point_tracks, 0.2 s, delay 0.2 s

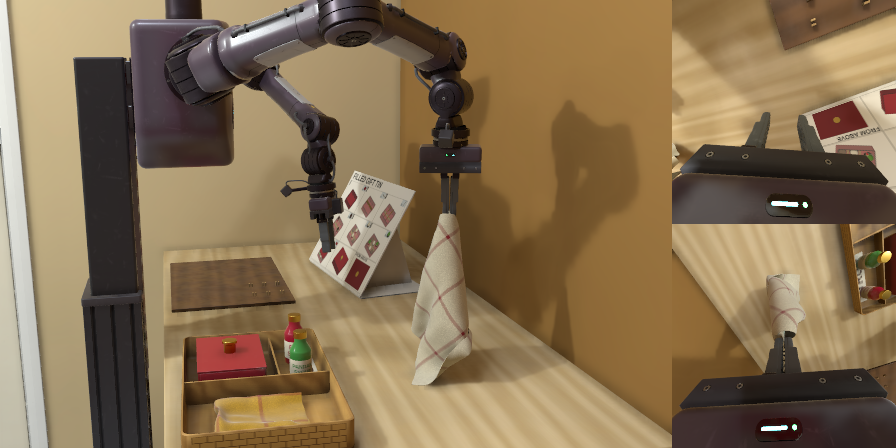R 211 -26 1441, 2 97 23, -99 -1 14, 2. L -18 53 1881, 12 99 11, 20 -14 97, 39. Base. Camera 573, -1 -98 -20
0: (449.4, 144.8, 1.413)
1: (454.4, 209.2, 1.439)
2: (442.5, 209.1, 1.442)
10: (321.8, 195.9, 1.868)
11: (330.1, 242.9, 1.910)
12: (325.0, 246.9, 1.853)
base: (0.000, 0.000, 0.000)

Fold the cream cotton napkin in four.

0: (448.3, 142.1, 1.414)
1: (453.6, 206.4, 1.441)
2: (440.7, 206.4, 1.443)
10: (321.7, 195.4, 1.869)
11: (331.3, 242.7, 1.908)
12: (325.3, 246.2, 1.851)
